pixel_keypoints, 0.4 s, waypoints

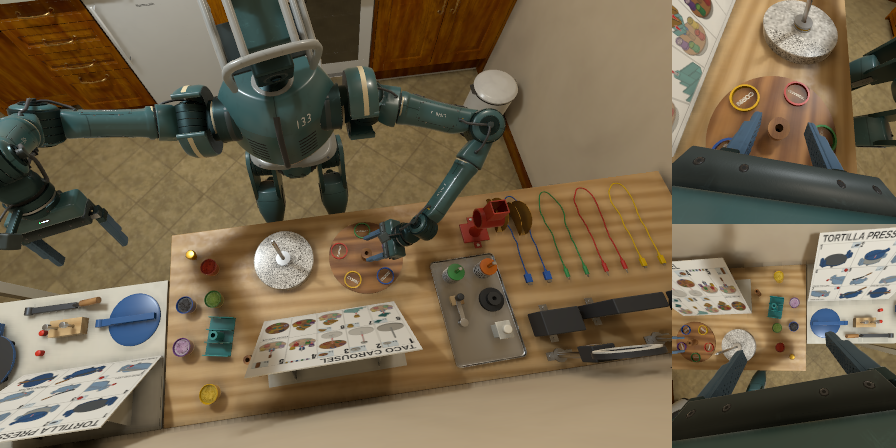R -471 47 652, 12 64 76, -94 31 -11, 110. L 106 78 1078, -65 33 69, -9 -93 36, 60. Base. Camera 1920, -2 -36 -93

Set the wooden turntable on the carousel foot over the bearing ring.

R206472499289518500220553499 L557524527528523525531558526 B500500500
